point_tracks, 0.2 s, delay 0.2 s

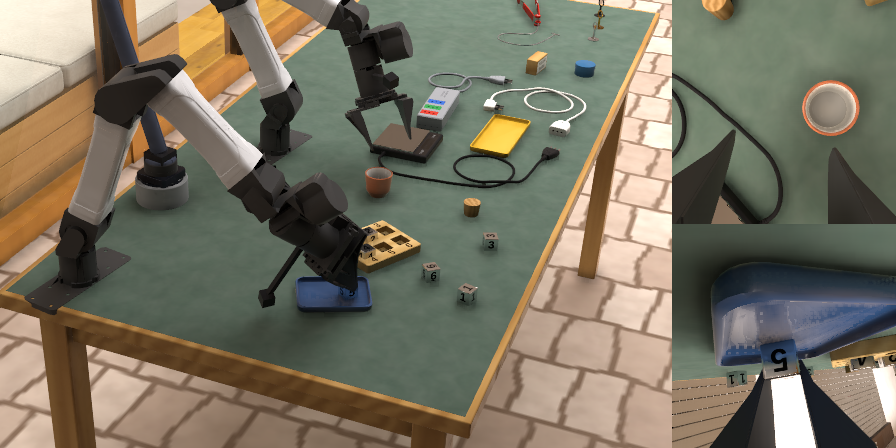R 19 98 1866, 66 36 66, -51 -43 75, 24. L 106 -166 2193, 27 95 16, -96 28 -8, 75. Camera 1047, 3 -87 -50
0: (297.3, 257.2, 1.787)
1: (353.2, 288.2, 1.850)
2: (339.5, 275.9, 1.883)
10: (373.1, 78.6, 2.174)
11: (365.9, 144.8, 2.190)
12: (412.1, 131.5, 2.197)

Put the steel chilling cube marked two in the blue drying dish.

0: (296.9, 258.4, 1.788)
1: (356.0, 292.7, 1.843)
2: (335.5, 274.2, 1.892)
